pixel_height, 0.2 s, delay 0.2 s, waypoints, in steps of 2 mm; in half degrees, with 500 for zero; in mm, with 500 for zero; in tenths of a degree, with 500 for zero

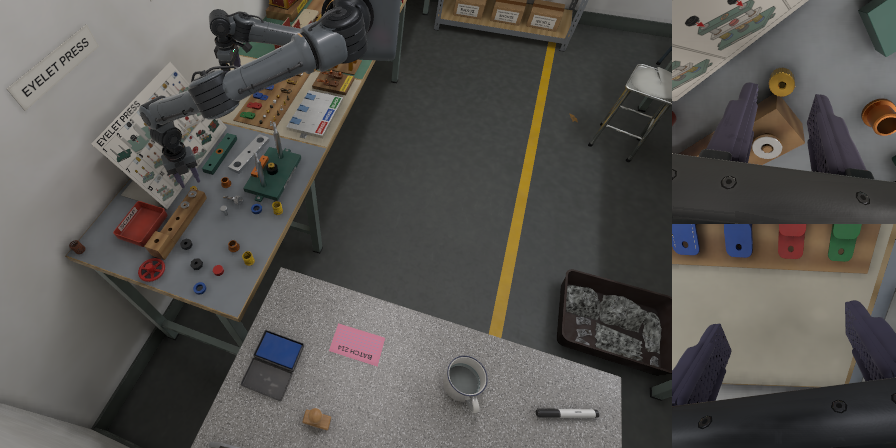R -427 984 1371, 0 100 0, -12 0 -99, 94. L -534 1060 912, 1 100 0, 91 -1 41, 42. Base. Camera 1919, -3 83 56, 100 4 0

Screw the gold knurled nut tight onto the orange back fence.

R233074468 L188180427500500500500
